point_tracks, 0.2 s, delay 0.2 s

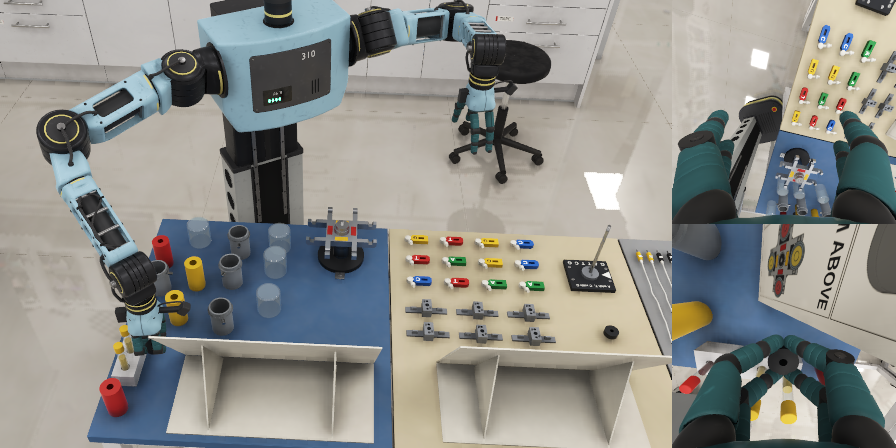R -381 255 1373, -2 73 68, 12 68 -73, 0, tips 19 -8 129, 19 7 129, -19 6 129, -19 -7 130. L 330 -224 1598, -2 73 68, 21 67 -71, 112, tips 19 66 131, 19 -66 131, -19 -66 131, -19 66 131. Base. Camera 1226, 2 -73 -68
0: (141.9, 307.8, 1.291)
1: (152.8, 341.1, 1.380)
2: (152.0, 348.9, 1.365)
3: (0.019, -0.008, 0.129)
4: (0.019, 0.007, 0.129)
5: (-0.019, 0.006, 0.129)
6: (-0.019, -0.007, 0.130)
10: (479.1, 88.1, 1.515)
11: (480.7, 147.0, 1.551)
12: (461.1, 115.9, 1.644)
13: (0.019, 0.066, 0.131)
14: (0.019, -0.066, 0.131)
15: (-0.019, -0.066, 0.131)
16: (-0.019, 0.066, 0.131)
base: (0.000, 0.000, 0.000)

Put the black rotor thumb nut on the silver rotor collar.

0: (145.4, 284.5, 1.252)
1: (156.5, 320.1, 1.341)
2: (155.6, 327.9, 1.326)
3: (0.018, -0.001, 0.126)
4: (0.019, -0.007, 0.123)
5: (-0.019, -0.007, 0.122)
6: (-0.019, 0.007, 0.122)
10: (479.1, 88.1, 1.515)
11: (480.7, 147.0, 1.551)
12: (461.2, 115.9, 1.644)
